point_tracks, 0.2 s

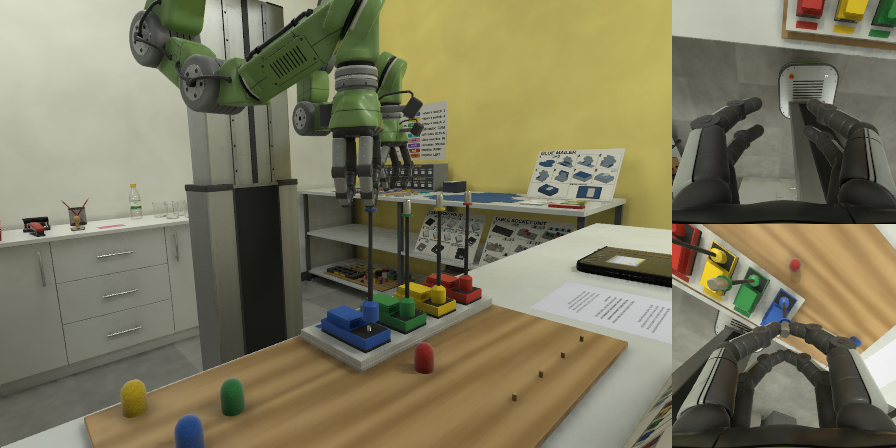R 33 -38 568, 3 99 16, -26 16 -95, 6, tips 19 -9 146, 18 12 146, -18 5 146, -18 -5 145. L 127 -95 929, 3 99 17, -72 14 -68, 49, tips 18 33 147, 18 -32 147, -18 -32 147, -18 32 147. Base. Camera 1057, -3 -99 -17
0: (355.8, 112.2, 0.549)
1: (359.2, 196.3, 0.580)
2: (355.7, 198.0, 0.556)
3: (0.019, -0.009, 0.146)
4: (0.018, 0.012, 0.146)
5: (-0.018, 0.005, 0.146)
6: (-0.018, -0.005, 0.145)
10: (387.6, 131.6, 0.909)
11: (378.9, 184.2, 0.905)
12: (397.1, 182.2, 0.952)
13: (0.018, 0.033, 0.147)
14: (0.018, -0.032, 0.147)
15: (-0.018, -0.032, 0.147)
16: (-0.018, 0.032, 0.147)
base: (0.000, 0.000, 0.000)

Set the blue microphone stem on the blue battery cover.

0: (356.3, 112.5, 0.547)
1: (359.5, 197.0, 0.576)
2: (356.7, 198.4, 0.557)
3: (0.019, 0.011, 0.135)
4: (0.017, -0.018, 0.129)
5: (-0.018, -0.024, 0.126)
6: (-0.018, 0.022, 0.127)
10: (387.7, 131.7, 0.909)
11: (378.9, 184.3, 0.905)
12: (397.2, 182.3, 0.952)
